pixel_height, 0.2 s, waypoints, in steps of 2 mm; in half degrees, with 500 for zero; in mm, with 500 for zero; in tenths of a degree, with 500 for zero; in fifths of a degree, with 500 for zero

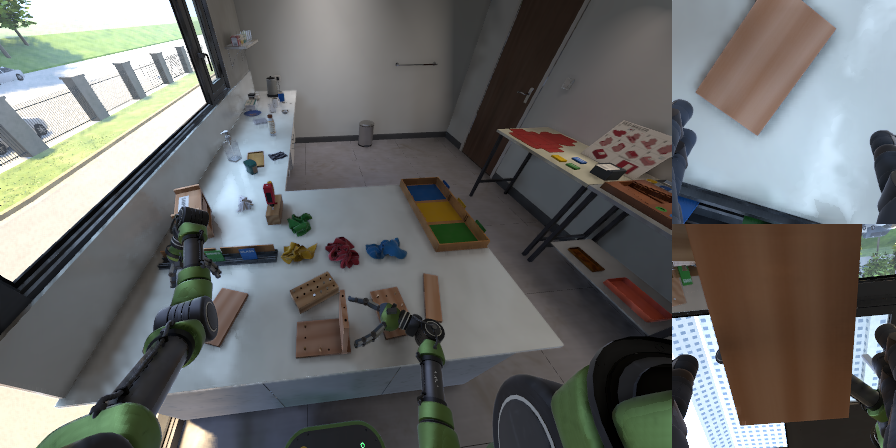R 65 740 321, -100 1 -9, 9 0 -100, 126, tips 0 -75 145, 12 74 147, -12 74 147. L -505 699 452, 9 96 -25, -95 1 -31, 126, tips 0 75 146, 12 -74 147, -12 -74 146. Base. Head -6 43. Camera 1688, 0 69 73, 100 0 0

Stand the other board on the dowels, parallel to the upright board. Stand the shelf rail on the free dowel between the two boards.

R356318474500500500500t500499500i500500500m500500500 L195278494t500500500i500500500m500500500 B500500500
